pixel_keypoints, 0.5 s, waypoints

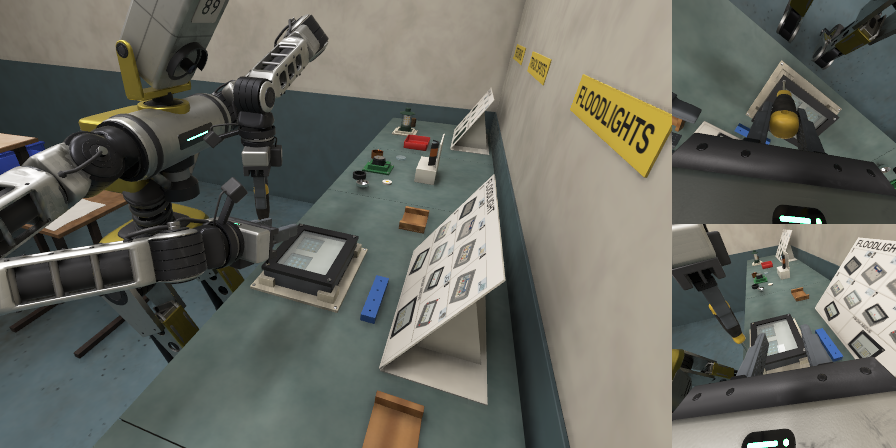R -104 6 630, 47 -16 87, 88 19 -44, 46. L -156 -54 742, -4 86 50, -7 -50 86, 32. Base. Camera 566, 4 -86 -50

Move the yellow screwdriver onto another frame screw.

R393524500 L423380502428460484424465522 B500500500
